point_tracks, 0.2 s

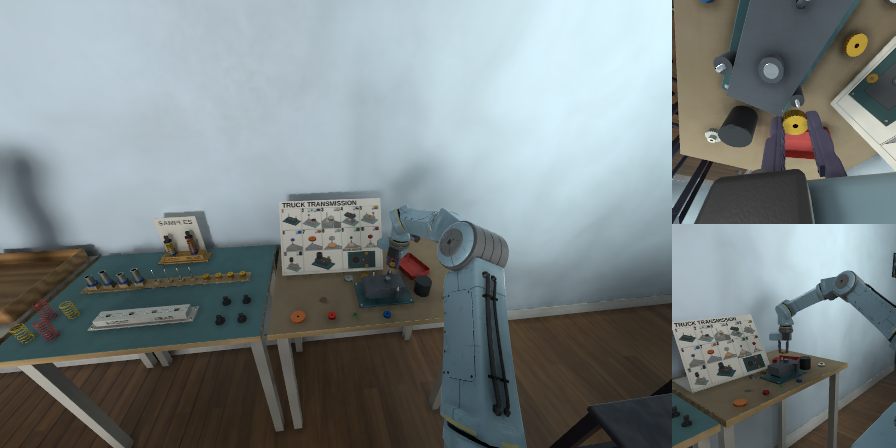R 219 151 892, 0 86 51, -73 -35 58, 23. Camera 1488, 0 -86 -51
0: (398.9, 237.0, 0.830)
1: (399.7, 266.7, 0.879)
2: (389.5, 261.5, 0.904)

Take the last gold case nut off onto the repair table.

0: (405.4, 237.6, 0.804)
1: (402.6, 267.0, 0.859)
2: (398.3, 264.0, 0.873)
